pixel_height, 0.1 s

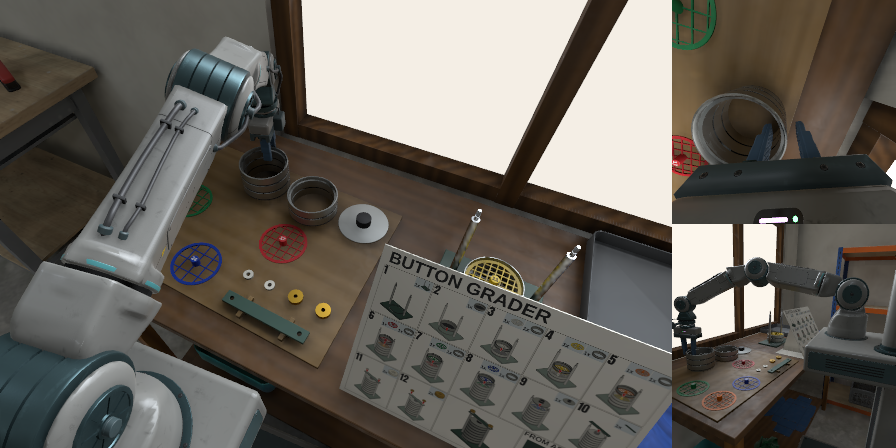R -159 676 779, 0 100 0, 13 0 99, 33. Base. Camera 753, 1 78 63, 100 -2 0

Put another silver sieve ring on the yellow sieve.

R269149077501501501467 B500500500
